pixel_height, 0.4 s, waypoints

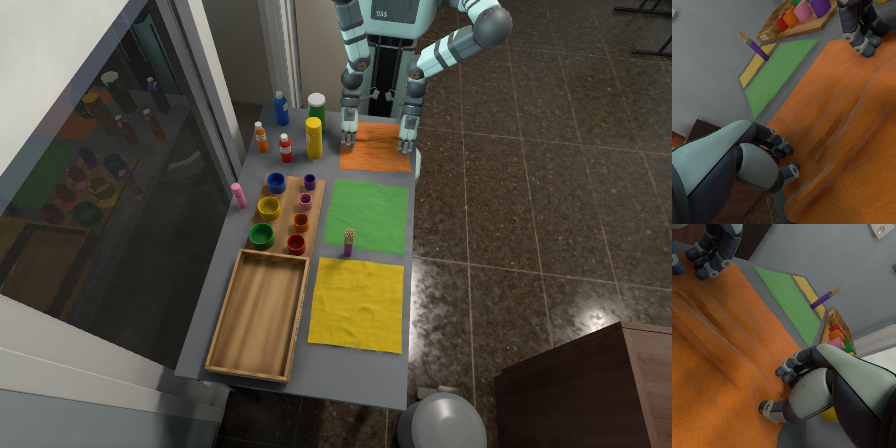R 64 970 888, -2 100 -3, -7 -4 -100, 35, tips 12 13 105, 18 60 105, 4 61 105, -11 61 102. L 234 971 864, -1 100 2, 16 -1 99, 14, tips 14 -31 101, 18 -54 104, 3 -61 104, -10 -59 102. Base. Camera 971, 1 87 50, 100 -1 0

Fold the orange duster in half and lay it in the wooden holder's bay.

R350140001499500500465t504535489i499479494m500487497r500490500 L400146000500500500524t499516503i500489502m500496501r500495500 B500500500
